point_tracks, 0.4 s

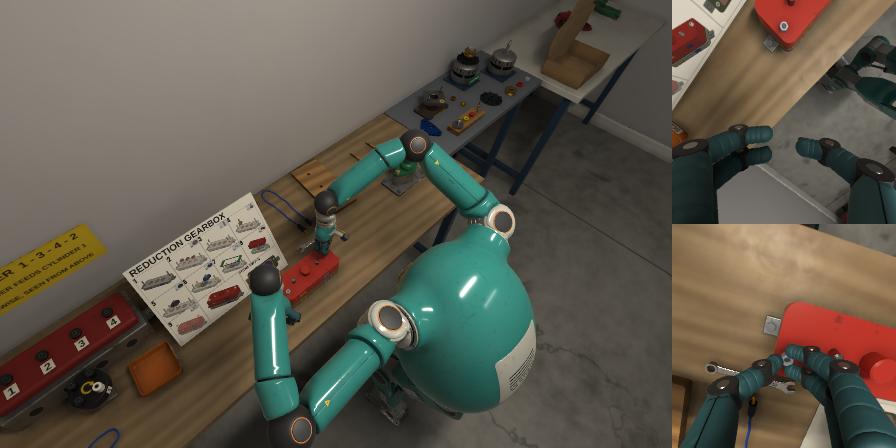R -35 79 1315, -3 59 80, -48 70 -54, 1, tips 0 -9 145, 12 10 146, -12 7 146. L -158 260 1039, -2 58 81, 99 10 -5, 22, tips 0 20 130, 12 -19 131, -12 -19 131. Base. Camera 1195, 2 -59 -81
0: (324.9, 225.4, 1.218)
1: (326.0, 244.2, 1.320)
2: (323.0, 248.7, 1.309)
3: (0.000, -0.009, 0.145)
4: (0.012, 0.010, 0.146)
5: (-0.012, 0.007, 0.146)
10: (270.6, 301.5, 0.941)
11: (283.5, 321.3, 1.038)
12: (268.1, 319.5, 1.040)
13: (0.000, 0.020, 0.130)
14: (0.012, -0.019, 0.131)
15: (-0.012, -0.019, 0.131)
base: (0.000, 0.000, 0.000)

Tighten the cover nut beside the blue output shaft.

0: (325.3, 225.9, 1.217)
1: (326.9, 244.6, 1.319)
2: (322.9, 249.2, 1.308)
3: (0.000, -0.011, 0.145)
4: (0.012, 0.011, 0.146)
5: (-0.012, 0.009, 0.146)
10: (270.6, 301.5, 0.941)
11: (283.6, 321.3, 1.038)
12: (268.1, 319.5, 1.040)
